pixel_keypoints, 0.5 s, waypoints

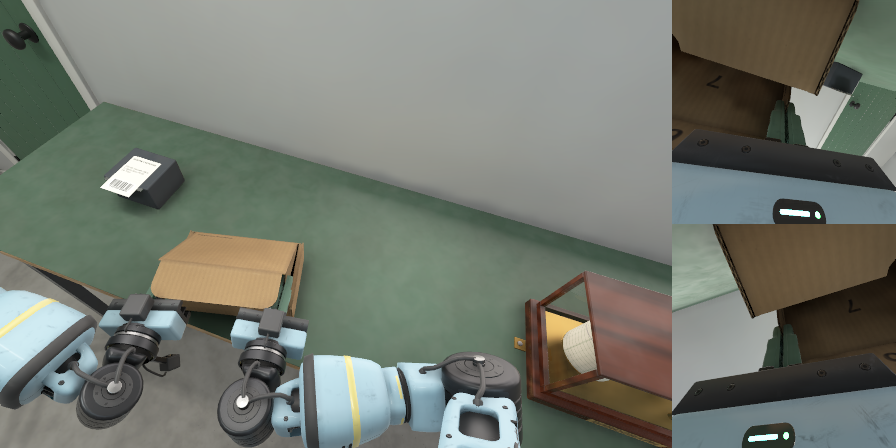R -92 106 575, 12 -70 70, -98 -20 -3, 2. L -298 83 576, 3 -71 70, -100 0 4, 2. Base. Camera 1500, 6 -59 -80

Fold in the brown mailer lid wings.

R429692520451593508441591508 L310669522333573510342573511 B500500500
